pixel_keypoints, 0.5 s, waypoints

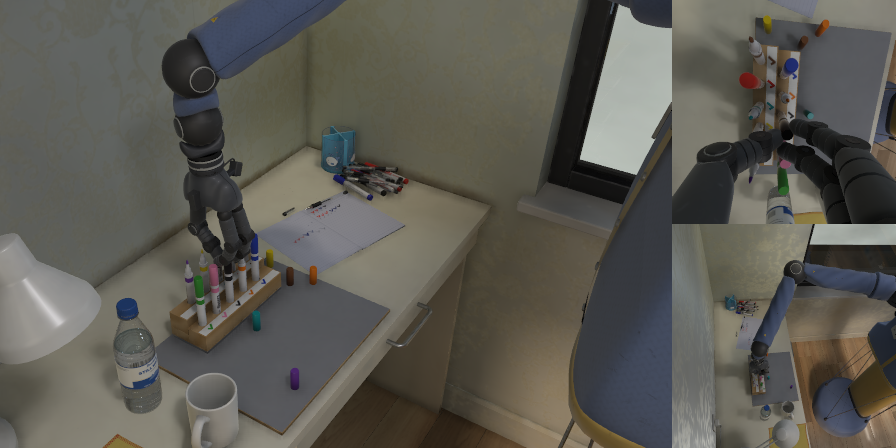R -207 55 1274, 6 84 55, 84 25 -48, 0, tips 0 -12 176, 15 15 179, -15 2 174. Base. Camera 922, 3 -83 -56

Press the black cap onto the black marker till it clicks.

R377450494383533495391537495t500509496i500482493m500499500 B500500500
